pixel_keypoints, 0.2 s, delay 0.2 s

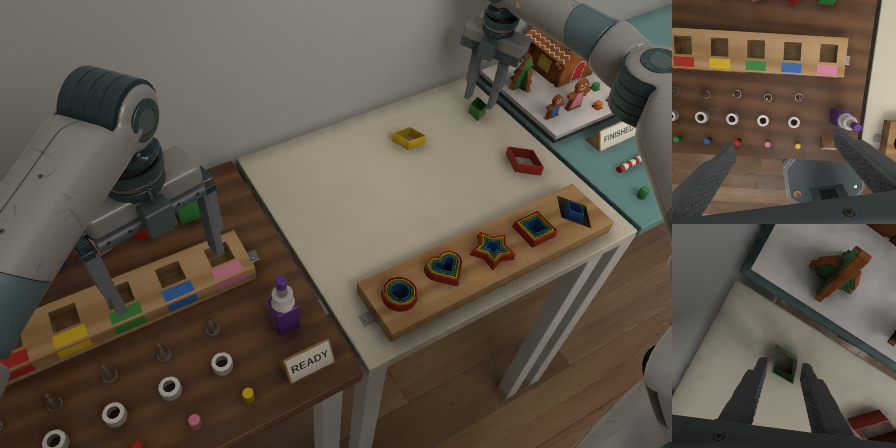R 318 -279 1292, -2 63 77, 79 48 -37, 44. L -211 60 736, -2 63 77, 76 -50 42, 128. Base. Camera 865, 2 -63 -78

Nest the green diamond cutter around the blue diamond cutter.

R653253514 L310477500382525500278618500 B500500500
